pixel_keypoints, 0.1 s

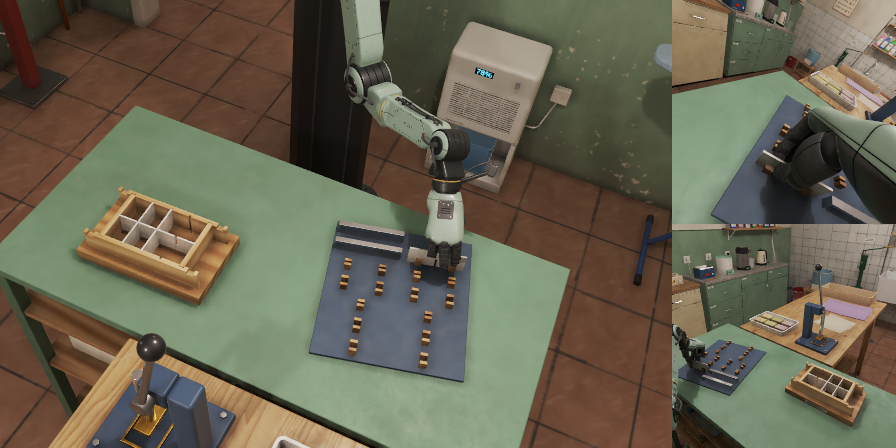R 260 74 1624, 7 65 75, -17 75 -64, 0, tips 19 46 149, 30 65 150, 8 65 150, -13 48 76. Base. Camera 1333, 7 -63 -77

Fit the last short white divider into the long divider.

R616492496t501510497i499493498m500495498r500500498 B500500500
